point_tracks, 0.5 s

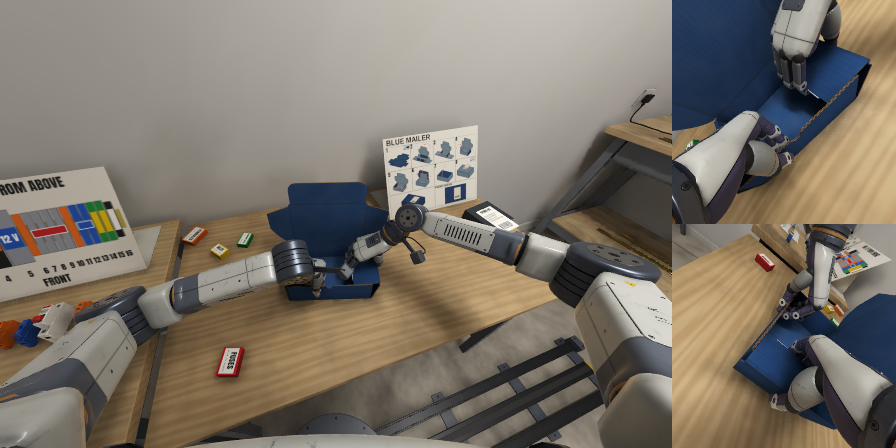R 84 139 674, -3 70 71, -99 7 -11, 45, tips 14 16 126, 20 80 124, 4 71 123, -12 74 121, -29 87 109. L -51 186 619, 0 85 53, -17 52 -84, 0, tips 16 -42 124, 21 -55 125, 4 -52 124, -13 -49 121, -27 -51 110. Base. Head 0 45. Camera 615, 0 -71 -71
0: (368.3, 243.8, 0.588)
1: (373.2, 268.3, 0.677)
2: (352.2, 270.2, 0.670)
3: (0.014, 0.016, 0.126)
4: (0.020, 0.080, 0.124)
5: (0.004, 0.071, 0.123)
6: (-0.012, 0.074, 0.121)
7: (-0.029, 0.087, 0.109)
10: (314.3, 257.0, 0.555)
11: (315.7, 293.3, 0.610)
12: (317.4, 287.7, 0.627)
13: (0.016, -0.042, 0.124)
14: (0.021, -0.055, 0.125)
15: (0.004, -0.052, 0.124)
16: (-0.013, -0.049, 0.121)
17: (-0.027, -0.051, 0.110)
base: (0.000, 0.000, 0.000)
head: (-0.001, 0.786)

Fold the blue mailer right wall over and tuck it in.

0: (370.6, 244.4, 0.593)
1: (372.8, 269.0, 0.681)
2: (357.0, 270.9, 0.674)
3: (0.014, 0.040, 0.123)
4: (0.021, 0.058, 0.121)
5: (0.004, 0.072, 0.124)
6: (-0.013, 0.072, 0.121)
7: (-0.028, 0.081, 0.110)
10: (314.1, 258.5, 0.561)
11: (315.1, 294.7, 0.614)
12: (316.8, 289.2, 0.631)
13: (0.015, -0.079, 0.103)
14: (0.019, -0.031, 0.113)
15: (0.004, -0.046, 0.122)
16: (-0.012, -0.046, 0.120)
